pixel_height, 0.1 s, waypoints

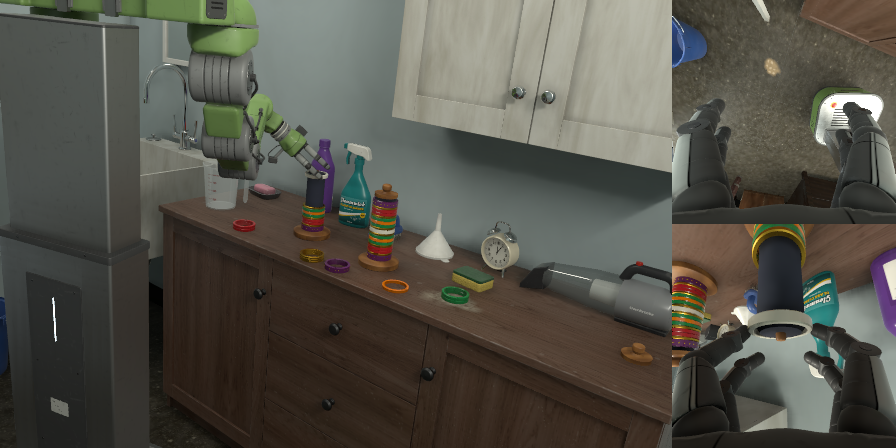R -12 431 1840, 74 65 20, -26 0 97, 65, tips 18 -44 147, 18 37 147, -18 32 146, -18 -32 146. L -727 588 1770, 0 100 0, 92 0 -39, 126, tips 18 74 147, 18 -74 147, -18 -74 147, -18 74 147. Base. Camera 646, 3 31 95, 100 -9 0

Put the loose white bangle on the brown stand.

R316191140500500500484t500503500i500495499m500499500r500500500 L074203059500500500500 B500500500
